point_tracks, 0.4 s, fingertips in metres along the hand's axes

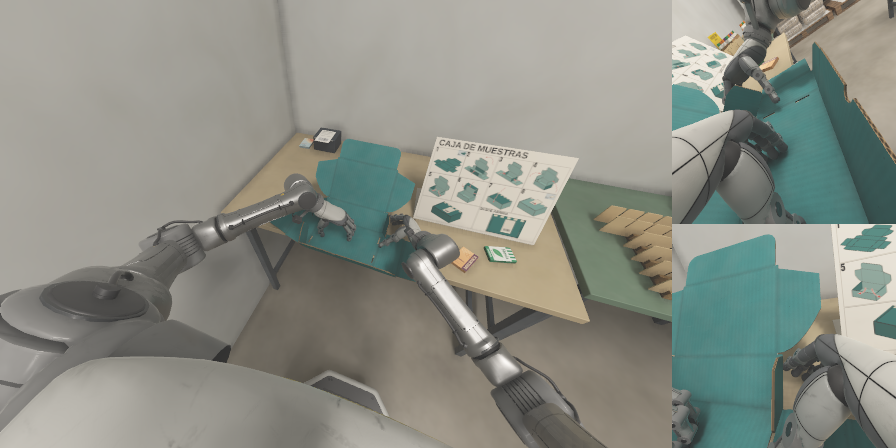R 178 24 799, -65 20 74, 41 -72 56, 103, tips 9 -9 133, 25 110 136, 7 111 135, -11 111 132. L -2 43 806, 1 65 76, -100 -4 5, 79, tips 11 -3 133, 25 -99 135, 7 -98 135, -11 -100 131. Base. Camera 1437, 0 -65 -76
0: (415.4, 223.0, 0.711)
1: (379.6, 242.9, 0.765)
2: (389.6, 217.5, 0.833)
3 thumb: (0.009, -0.009, 0.133)
4 index: (0.025, 0.110, 0.136)
5 middle: (0.007, 0.111, 0.135)
6 ring: (-0.011, 0.111, 0.132)
10: (333.8, 212.1, 0.715)
11: (320.7, 234.3, 0.809)
12: (348.1, 235.5, 0.804)
13 thumb: (0.011, -0.003, 0.133)
14 index: (0.025, -0.099, 0.135)
15 middle: (0.007, -0.098, 0.135)
16 ring: (-0.011, -0.100, 0.131)
base: (0.000, 0.000, 0.000)

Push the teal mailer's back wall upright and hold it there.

0: (409.7, 232.2, 0.704)
1: (372.1, 248.2, 0.760)
2: (383.1, 220.4, 0.819)
3 thumb: (0.009, -0.008, 0.133)
6 ring: (-0.011, 0.112, 0.131)
10: (334.2, 213.9, 0.722)
11: (319.8, 235.8, 0.814)
12: (348.3, 237.3, 0.811)
13 thumb: (0.011, -0.004, 0.134)
14 index: (0.025, -0.099, 0.136)
15 middle: (0.005, -0.108, 0.137)
